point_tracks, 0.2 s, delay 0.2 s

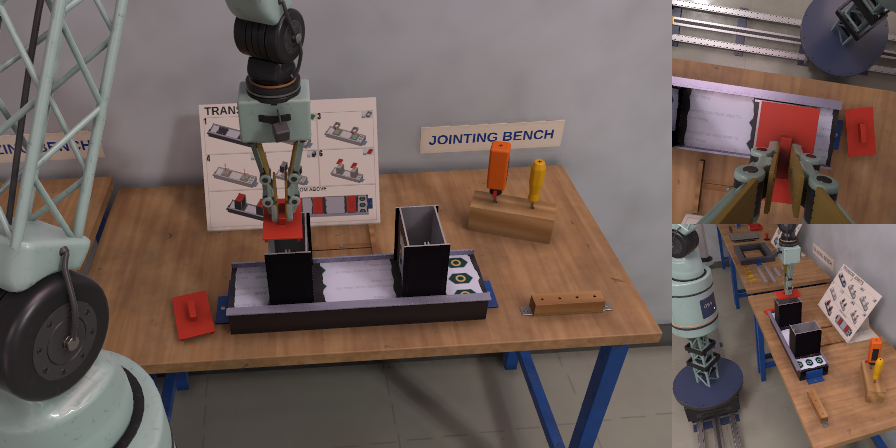R -101 -31 1242, 1 79 61, -100 4 -5, 12. Base. Camera 993, -3 -79 -61
0: (277.1, 151.2, 1.169)
1: (289.6, 205.9, 1.242)
2: (272.2, 206.7, 1.241)
base: (0.000, 0.000, 0.000)

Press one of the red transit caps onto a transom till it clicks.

0: (280.4, 159.5, 1.179)
1: (290.5, 213.1, 1.252)
2: (279.9, 213.7, 1.252)
